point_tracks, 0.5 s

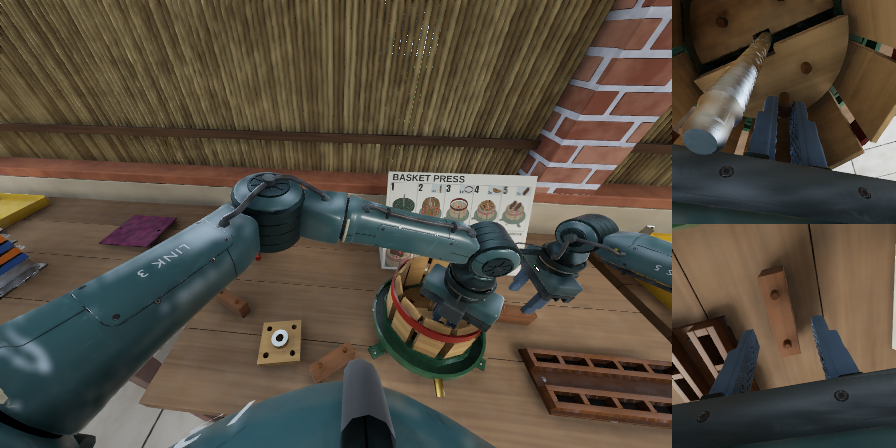R 442 175 533, -1 76 65, 12 -65 75, 50. L 210 195 443, 0 77 64, 76 42 -50, 13. Base. Camera 571, 0 -77 -64
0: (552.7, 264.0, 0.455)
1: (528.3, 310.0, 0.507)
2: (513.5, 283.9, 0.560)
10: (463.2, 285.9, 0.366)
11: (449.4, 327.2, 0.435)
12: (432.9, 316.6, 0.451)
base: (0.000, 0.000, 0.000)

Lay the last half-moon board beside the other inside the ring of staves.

0: (552.6, 264.1, 0.455)
1: (528.3, 310.1, 0.507)
2: (513.5, 283.9, 0.560)
10: (461.7, 287.0, 0.371)
11: (445.1, 325.6, 0.443)
12: (434.9, 319.1, 0.453)
